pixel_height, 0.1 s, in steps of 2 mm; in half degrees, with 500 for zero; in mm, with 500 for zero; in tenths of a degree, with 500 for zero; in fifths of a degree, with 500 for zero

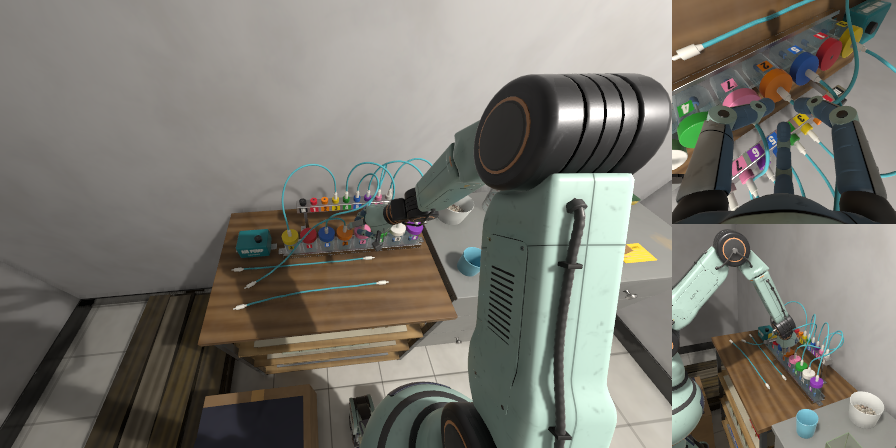R 68 592 489, -56 75 35, -58 -66 48, 27, tips 0 -21 147, 19 11 146, -19 11 146. Base. Head -6 50. Camera 1552, 0 77 64, 100 0 0

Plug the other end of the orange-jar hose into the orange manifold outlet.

R355228487485513504499t500500500i500500500m500500500 B500500500
